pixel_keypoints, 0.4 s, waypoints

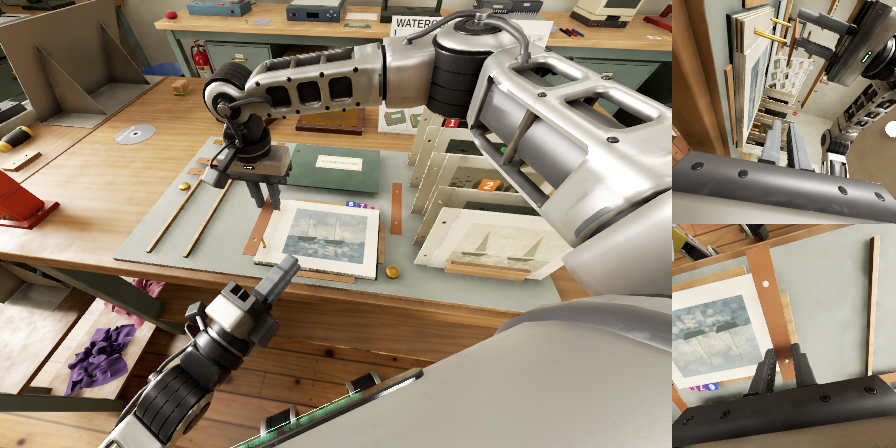R -137 -45 484, 0 61 79, -99 -11 8, 23. L -73 67 387, 55 -68 49, -7 -62 -78, 10. Base. Head -20 52. Camera 433, 0 -62 -79

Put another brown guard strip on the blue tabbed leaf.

R421385515440461514431460510 L398660502452554501456567501 B500500500
